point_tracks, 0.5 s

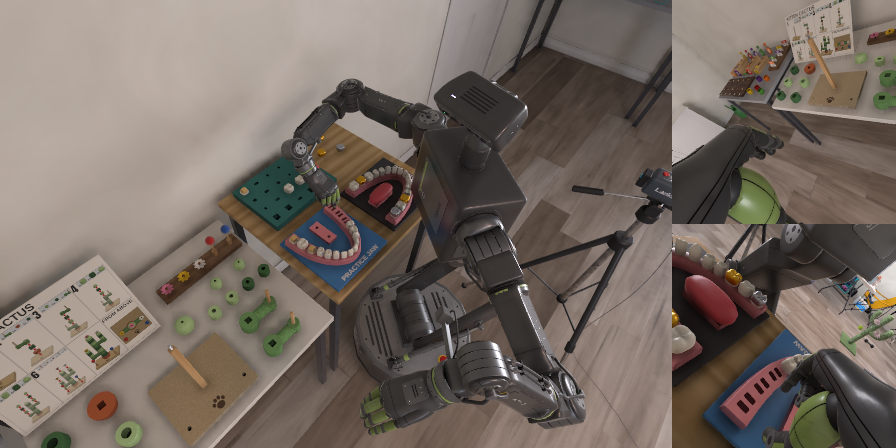R -32 -79 1352, -1 61 79, 86 41 -31, 28, tips 15 17 124, 15 76 125, 6 44 74, -10 40 66, -22 39 59. L 113 336 747, -1 60 80, 98 -14 12, 96, tips 15 12 123, 21 -106 124, 4 -106 125, -13 -107 122, -28 -104 102. Base. Camera 1124, 1 -61 -80
0: (325.0, 175.2, 1.256)
1: (319.6, 197.3, 1.359)
2: (331.5, 202.8, 1.344)
3: (0.015, 0.017, 0.124)
4: (0.015, 0.076, 0.125)
5: (0.006, 0.044, 0.074)
6: (-0.010, 0.040, 0.066)
7: (-0.022, 0.039, 0.059)
10: (404.2, 383.1, 0.652)
11: (424.2, 395.3, 0.754)
12: (364.7, 406.9, 0.741)
13: (0.015, 0.012, 0.123)
14: (0.021, -0.106, 0.124)
15: (0.004, -0.106, 0.125)
16: (-0.013, -0.107, 0.122)
17: (-0.028, -0.104, 0.102)
base: (0.000, 0.000, 0.000)

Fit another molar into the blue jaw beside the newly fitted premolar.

0: (309.3, 166.1, 1.280)
1: (308.6, 186.2, 1.390)
2: (313.1, 195.8, 1.363)
3: (0.016, 0.017, 0.124)
4: (0.015, 0.077, 0.125)
6: (-0.010, 0.040, 0.065)
10: (404.2, 382.7, 0.652)
11: (424.2, 395.1, 0.754)
12: (364.8, 406.6, 0.741)
